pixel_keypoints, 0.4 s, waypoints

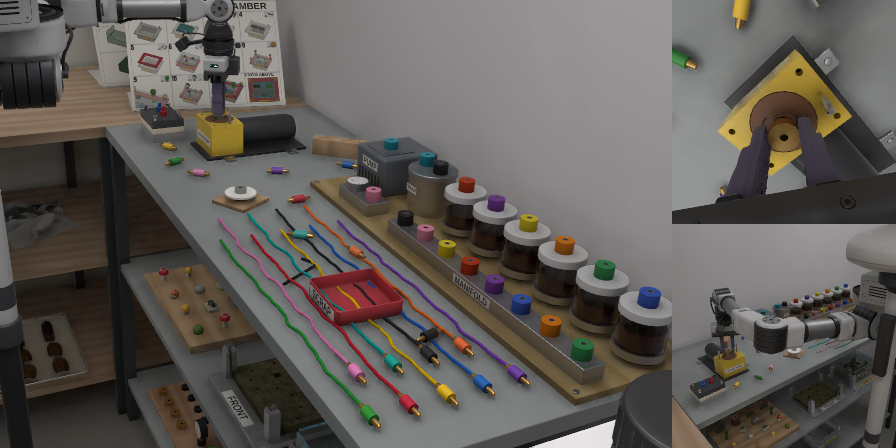R -260 -261 1944, -4 91 42, 4 -41 91, 26. Base. Camera 680, 5 -91 -41

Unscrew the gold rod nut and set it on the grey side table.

R379223491379305497381301485
